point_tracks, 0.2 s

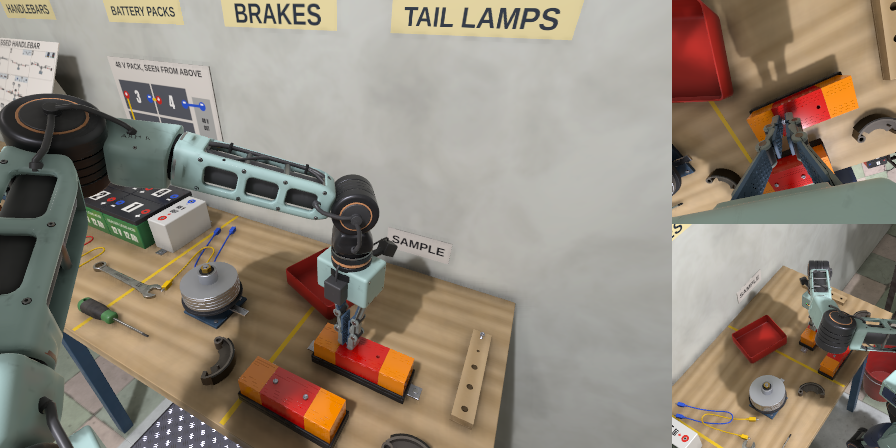R 23 206 654, 0 83 55, 80 33 -50, 7. Camera 608, -1 -84 -55
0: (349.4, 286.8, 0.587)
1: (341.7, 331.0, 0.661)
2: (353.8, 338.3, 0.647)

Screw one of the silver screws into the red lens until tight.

0: (349.8, 287.2, 0.589)
1: (343.8, 332.4, 0.660)
2: (352.5, 337.8, 0.650)
